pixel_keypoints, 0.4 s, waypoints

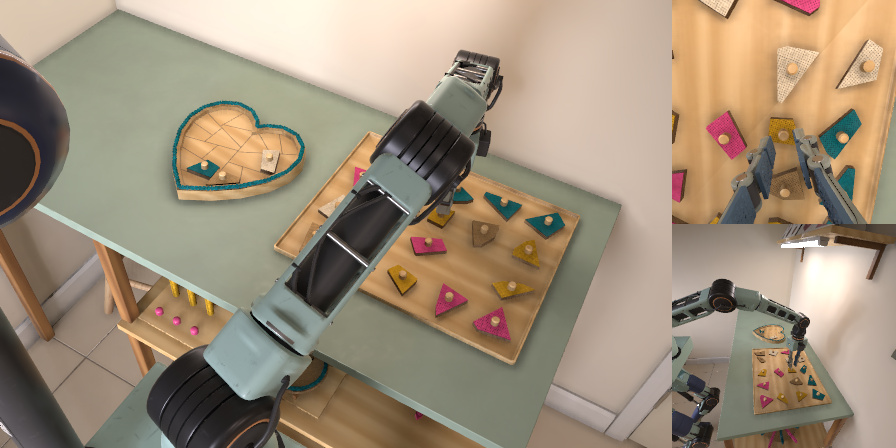R 205 -50 1260, -4 66 75, 21 -73 65, 26. Base. Camera 974, 4 -66 -75

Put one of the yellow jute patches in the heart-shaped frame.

R616405517604486516607460516
